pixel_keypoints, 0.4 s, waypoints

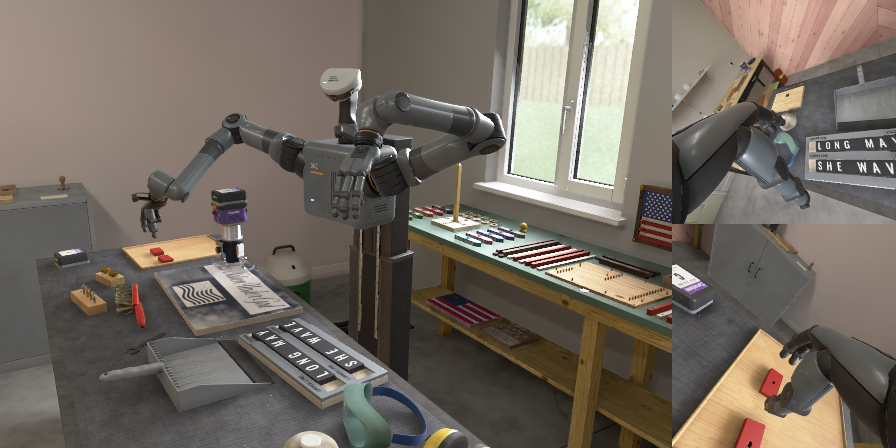R -661 25 2046, -2 96 28, -55 -25 80, 63, tips 17 7 124, 27 87 124, 6 87 125, -13 40 66. L 32 -40 1272, -1 97 26, 38 -24 89, 96, tips 17 13 122, 29 -106 123, 6 -107 125, -18 -107 121. Base. Camera 674, 1 -96 -27

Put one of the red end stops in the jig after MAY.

R319483525325535523317524526t500500500i500500500m500500500r500500500 L514392500 B500500500
